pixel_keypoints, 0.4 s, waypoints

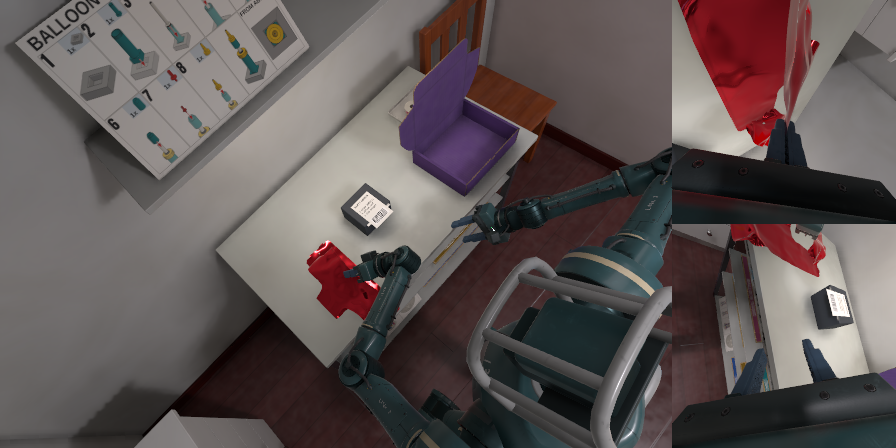R 362 22 1209, -63 23 74, -64 -70 -32, 50. L 38 145 1225, -68 25 69, -65 22 -73, 2. Base. Camera 1247, -20 -42 -88

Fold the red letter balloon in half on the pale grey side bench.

R662496500 L552561543519573539521571534 B500500500
